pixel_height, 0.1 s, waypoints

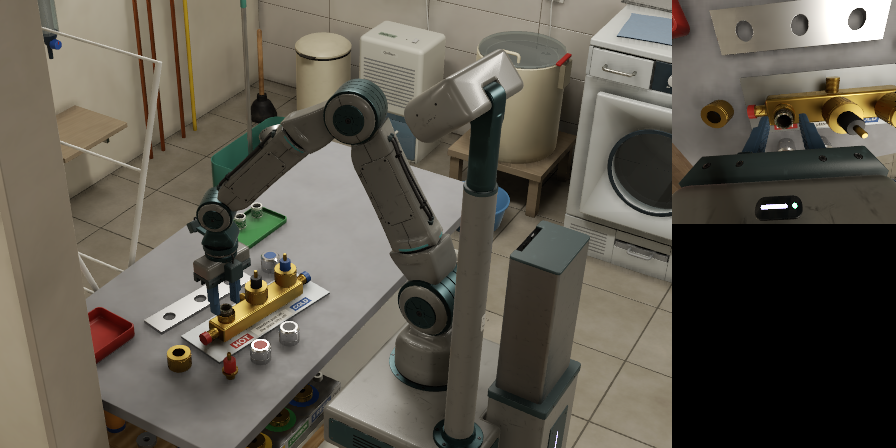R -221 1304 1691, 1 100 0, 68 0 73, 42. Base. Camera 1387, 0 55 84, 100 0 0

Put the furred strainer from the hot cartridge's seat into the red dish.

R224305075500499500500 B500500500
